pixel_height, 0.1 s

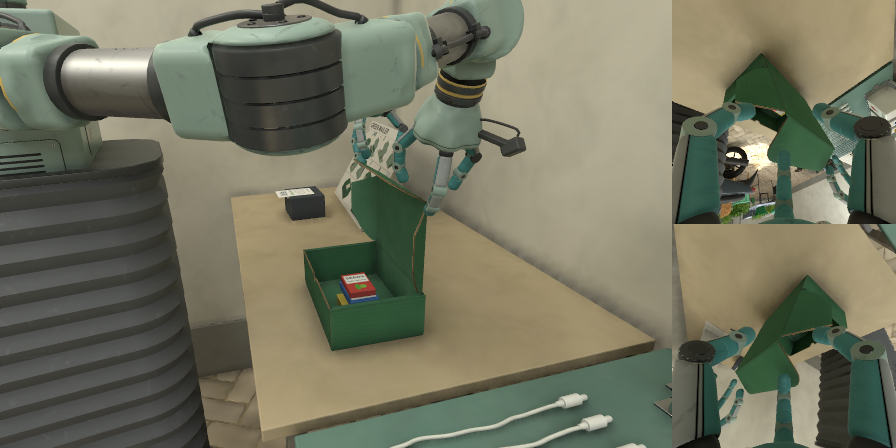R 137 171 624, -11 91 41, -92 6 -38, 74, tips 0 -45 147, 39 22 147, -39 22 147. L 77 168 881, 8 92 -38, 100 -6 6, 74, tips 0 45 146, 39 -22 146, -39 -22 146. Base. Camera 441, -1 34 94, 100 3 0

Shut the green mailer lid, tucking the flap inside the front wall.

R425193258504496498501t500500500i500500500m500500500 L373160260497504496501t500500500i500500500m500500500 B500500500
